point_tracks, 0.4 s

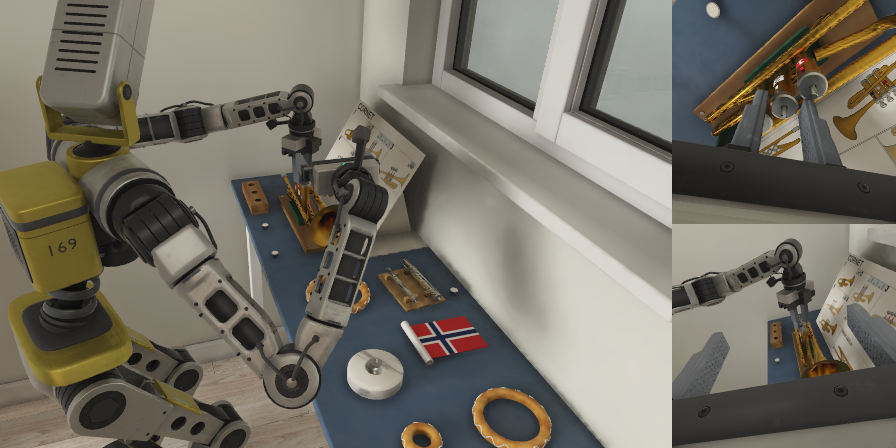R -10 -128 1013, -26 -44 86, 97 -13 22, 110. L -90 -129 1422, -2 86 52, 56 -42 72, 30. Base. Camera 763, 2 -86 -52
0: (347.6, 179.0, 0.910)
1: (296.3, 159.2, 0.999)
2: (362.6, 152.1, 1.028)
10: (300.8, 131.9, 1.361)
11: (306.9, 171.2, 1.440)
12: (295.6, 177.8, 1.405)
base: (0.000, 0.000, 0.000)

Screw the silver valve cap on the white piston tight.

0: (347.7, 179.1, 0.910)
1: (296.3, 159.3, 0.999)
2: (362.6, 152.2, 1.028)
10: (300.8, 131.8, 1.361)
11: (303.6, 173.0, 1.430)
12: (299.0, 175.7, 1.415)
